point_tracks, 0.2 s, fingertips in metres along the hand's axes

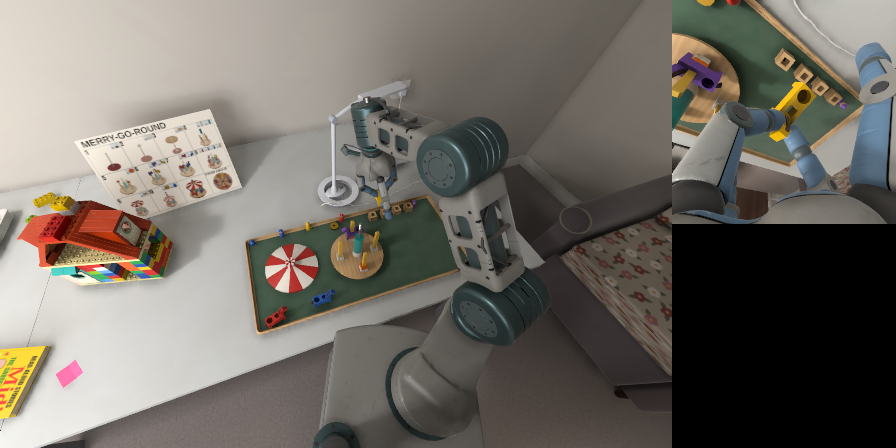R 134 -102 802, 23 56 79, 96 -28 -8, 4, tips 0 -12 156, 98 0 156, 0 12 157, -98 0 156. Base. Head 8 55. Camera 1523, 0 -57 -82
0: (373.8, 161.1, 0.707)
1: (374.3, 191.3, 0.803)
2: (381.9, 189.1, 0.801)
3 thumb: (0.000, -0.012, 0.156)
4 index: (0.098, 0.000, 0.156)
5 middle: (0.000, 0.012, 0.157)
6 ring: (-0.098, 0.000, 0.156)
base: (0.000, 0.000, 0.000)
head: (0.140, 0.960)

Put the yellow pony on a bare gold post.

0: (370.7, 160.1, 0.703)
1: (372.1, 192.2, 0.794)
2: (377.4, 189.1, 0.798)
3 thumb: (0.000, 0.007, 0.146)
4 index: (0.097, 0.000, 0.156)
5 middle: (0.000, -0.016, 0.138)
